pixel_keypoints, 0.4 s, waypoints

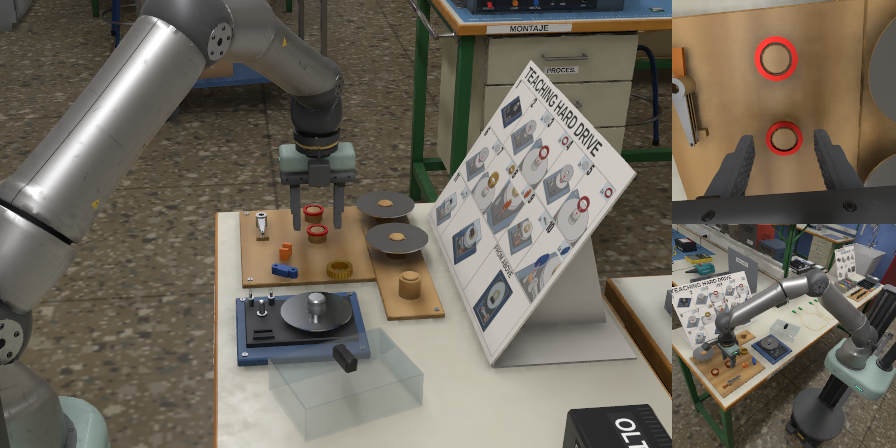R -29 -5 1480, 0 89 46, 99 -4 10, 52. Camera 712, 0 -89 -46

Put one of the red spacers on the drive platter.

R480394503457501503503498503
